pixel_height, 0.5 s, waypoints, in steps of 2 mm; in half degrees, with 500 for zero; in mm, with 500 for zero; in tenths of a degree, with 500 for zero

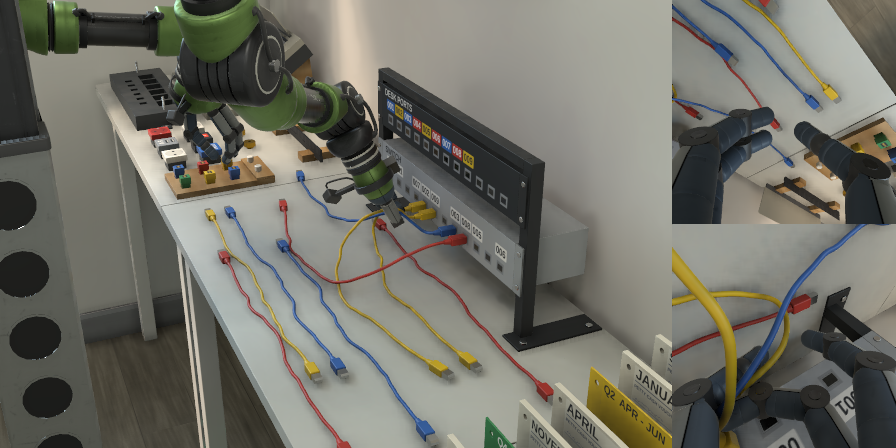R 73 665 1433, 28 76 59, -38 -48 80, 0, tips 0 -22 145, 12 23 148, -12 -35 98. L -216 574 1486, 25 96 15, -85 14 50, 18, tips 0 18 146, 12 -17 146, -12 -17 147. Base. Camera 1527, -1 43 90, 100 3 0

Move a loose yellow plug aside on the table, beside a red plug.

R388205434500500501537t500507500i500495499m500596550 L221151476499500500499t500501500i500500500m500500500 B500501500
